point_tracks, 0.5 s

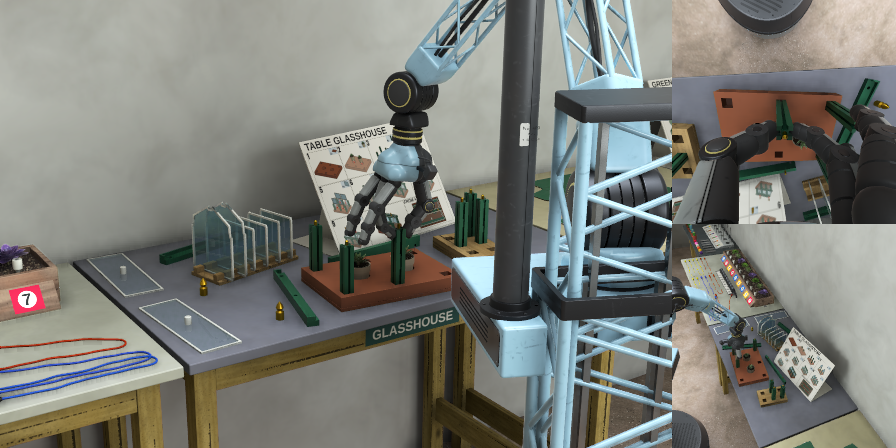R 127 8 2076, -7 96 28, -90 6 -44, 13, tips 0 -19 174, 30 95 176, 0 18 177, -30 94 176. Base. Camera 792, -1 -95 -31
0: (403.3, 169.2, 2.043)
1: (405.4, 226.6, 2.083)
2: (391.0, 227.7, 2.068)
3: (0.000, -0.019, 0.174)
4: (0.030, 0.095, 0.176)
5: (0.000, 0.018, 0.177)
6: (-0.030, 0.094, 0.176)
base: (0.000, 0.000, 0.000)

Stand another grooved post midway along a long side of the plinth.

0: (402.5, 181.9, 2.049)
1: (402.3, 239.0, 2.088)
2: (393.6, 239.9, 2.079)
3: (0.000, 0.011, 0.158)
4: (0.030, 0.094, 0.176)
5: (0.000, -0.028, 0.148)
